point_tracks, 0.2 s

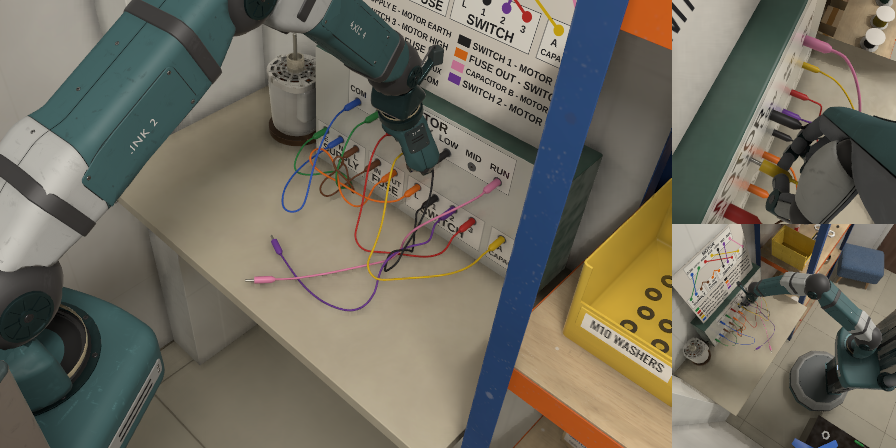R 118 -119 1194, -14 0 99, 49 87 6, 0, tips 16 35 107, 19 54 110, 7 45 63. Base. Camera 1717, 1 -72 -70
0: (425.5, 142.2, 1.075)
1: (403.6, 145.1, 1.193)
2: (409.5, 155.9, 1.194)
3: (0.016, 0.035, 0.107)
4: (0.019, 0.054, 0.110)
5: (0.007, 0.045, 0.063)
base: (0.000, 0.000, 0.000)

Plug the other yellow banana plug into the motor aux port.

0: (426.9, 141.1, 1.077)
1: (404.6, 144.2, 1.195)
2: (410.5, 154.8, 1.197)
3: (0.020, 0.055, 0.095)
4: (0.023, 0.035, 0.094)
base: (0.000, 0.000, -0.001)
